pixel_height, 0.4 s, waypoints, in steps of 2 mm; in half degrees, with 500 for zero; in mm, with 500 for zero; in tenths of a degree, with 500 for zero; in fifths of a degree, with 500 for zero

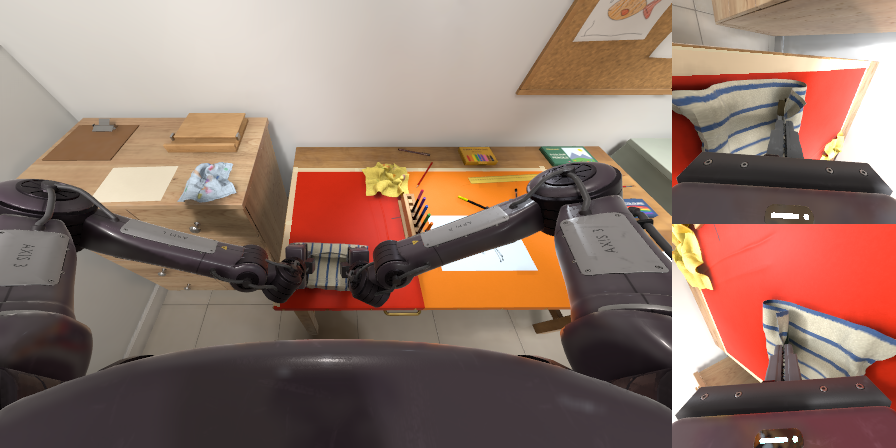R 43 620 290, -14 73 66, 1 67 -74, 2. L -89 621 300, 13 74 66, 0 -67 75, 2. Base. Head 0 56. Camera 1408, 0 83 56, 100 0 0

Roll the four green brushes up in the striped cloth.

R350258393504500500502 L306256393504500500501 E499500
